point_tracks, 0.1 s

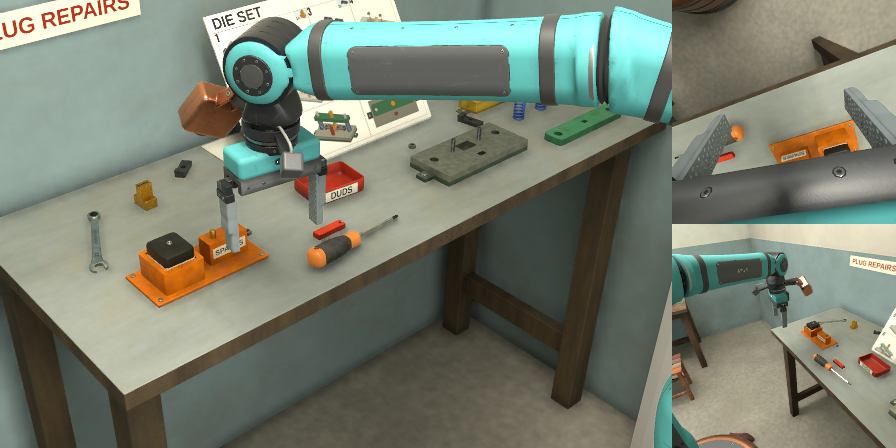R -77 3 1156, 0 84 54, -84 29 -46, 110. Base. Camera 801, 0 -84 -54
0: (270.7, 141.4, 1.092)
1: (317.7, 211.2, 1.186)
2: (228.4, 240.9, 1.127)
base: (0.000, 0.000, 0.000)

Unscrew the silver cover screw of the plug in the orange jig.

0: (271.2, 141.5, 1.091)
1: (318.0, 211.3, 1.185)
2: (228.6, 240.9, 1.126)
base: (0.011, 0.002, 0.000)
